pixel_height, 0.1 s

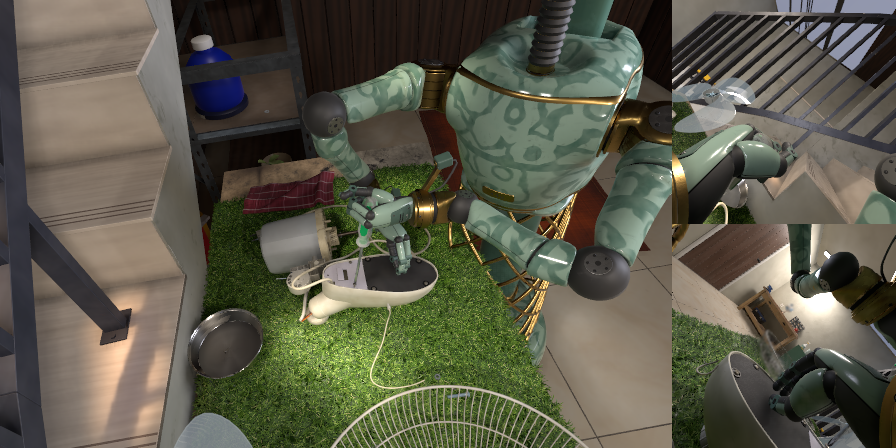R 64 640 508, 7 86 -51, 41 -49 -77, 5, tips 13 32 103, 18 50 105, 4 50 105. L -32 434 502, -84 -14 52, 53 2 85, 0, tips 30 -57 88, 16 -31 53, 5 -32 51. Camera 740, -7 71 71, 100 10 0

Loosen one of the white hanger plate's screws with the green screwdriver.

R397268093501500500526t499474503i500499500m500500500 L350189303492541500500t498496497i501497496m500497496
